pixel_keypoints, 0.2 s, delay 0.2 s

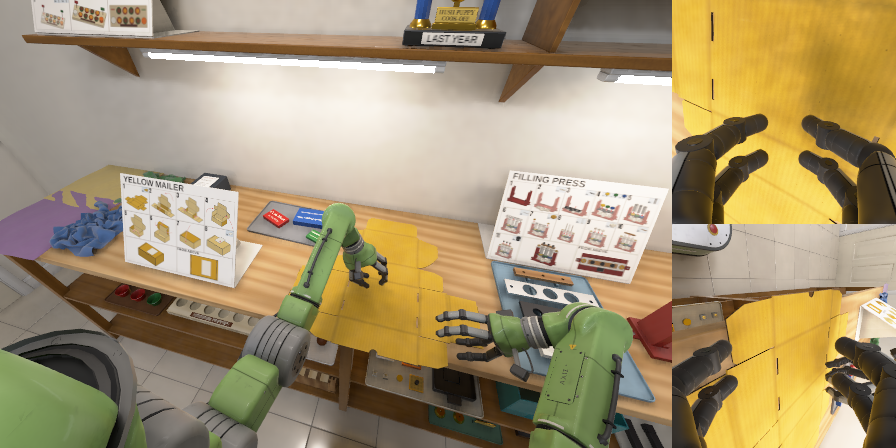R 278 271 605, -74 33 58, -61 -68 -40, 91, tips 18 -53 146, 18 53 147, -18 53 147, -18 -53 147. L 113 164 766, 42 70 58, -90 27 33, 29, tips 18 23 147, 18 -22 146, -18 -22 146, -18 22 146. Base. Camera 680, 0 -75 -66

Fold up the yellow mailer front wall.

R671670503622691497605658498t500500500i500499500m500499500r500501500 L522551522527590522546584519t500500500i500499500m500499500r500501500 B500500500
